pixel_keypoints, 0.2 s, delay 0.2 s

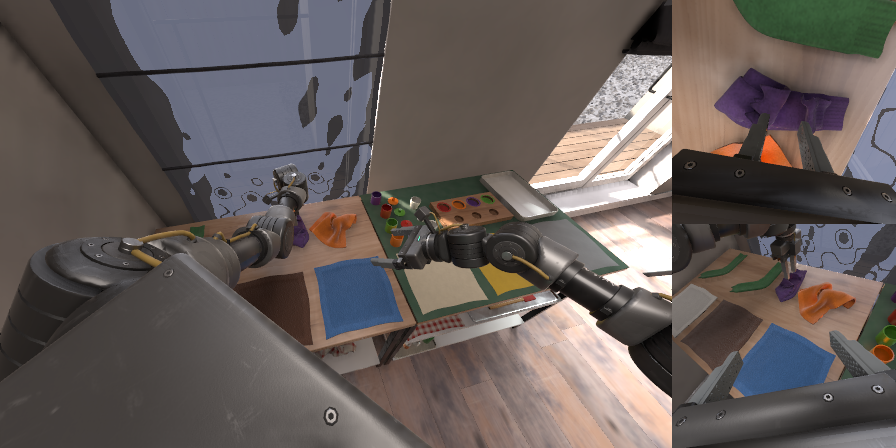R 138 61 652, -65 7 76, 57 -62 54, 110. L -168 -20 968, 0 68 74, -19 -72 66, 37. Base. Head 34 49. Camera 1500, 0 -66 -75

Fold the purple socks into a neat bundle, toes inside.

R590532500 L454457498456482503458500496 E500500
